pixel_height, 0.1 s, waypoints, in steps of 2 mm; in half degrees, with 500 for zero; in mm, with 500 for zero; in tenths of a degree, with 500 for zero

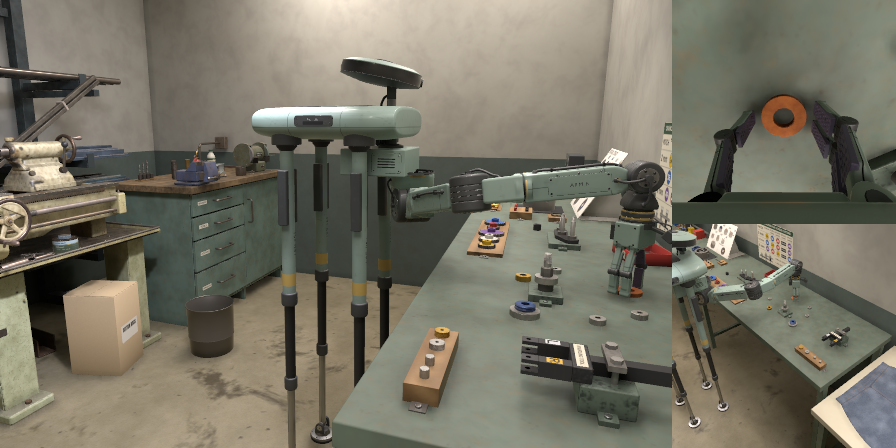R 660 361 1068, 0 100 0, -82 0 -57, 73. Base. Camera 1241, 0 20 98, 100 0 0

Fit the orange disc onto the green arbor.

R628285439500501500500 B500500500
